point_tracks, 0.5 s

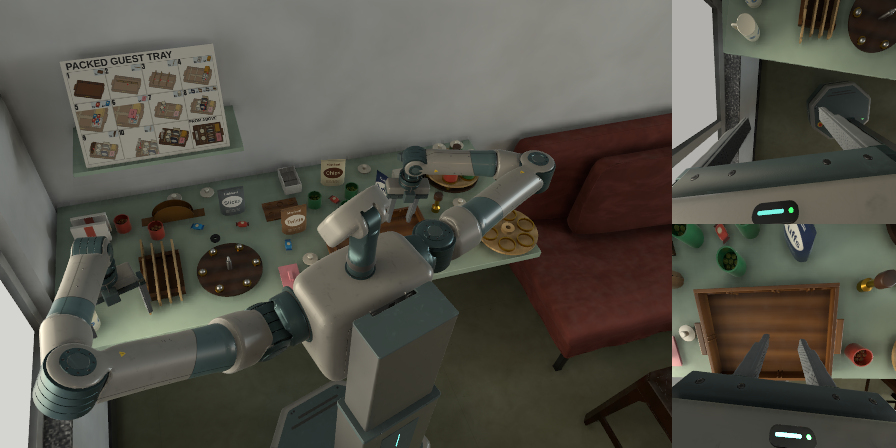R 203 -21 1929, -10 62 77, 99 0 14, 54. L -526 233 1457, -3 66 75, 84 -38 37, 128. Base. Camera 1558, 4 -66 -75
0: (404.8, 191.8, 1.836)
1: (386.4, 216.5, 1.924)
2: (408.8, 216.4, 1.934)
10: (107.6, 290.0, 1.367)
11: (149.1, 304.9, 1.484)
12: (89.9, 331.8, 1.429)
base: (0.000, 0.000, 0.000)

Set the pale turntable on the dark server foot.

0: (451.0, 188.8, 1.853)
1: (431.4, 212.0, 1.946)
2: (454.1, 215.3, 1.944)
10: (107.6, 290.0, 1.367)
11: (149.0, 305.0, 1.485)
12: (89.8, 331.8, 1.429)
